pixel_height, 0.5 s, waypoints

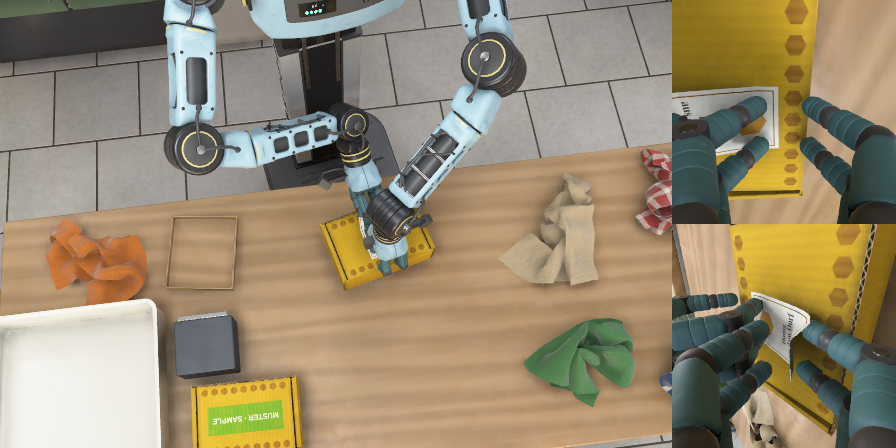R 56 1309 470, 25 73 -63, -25 68 69, 23, tips 19 -18 131, 19 21 131, -19 18 131, -19 -18 131. L 81 1324 393, 1 100 -5, 35 -5 -93, 25, tips 19 21 131, 19 -21 131, -19 -20 131, -19 21 131. Base. Camera 1411, -2 94 33, 100 2 0

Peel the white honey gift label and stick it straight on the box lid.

R369212100500500500501t500500500i500499501m500500500r500500500 L385254079499500499504t500500500i500496502m500495502r500500500 B500500500
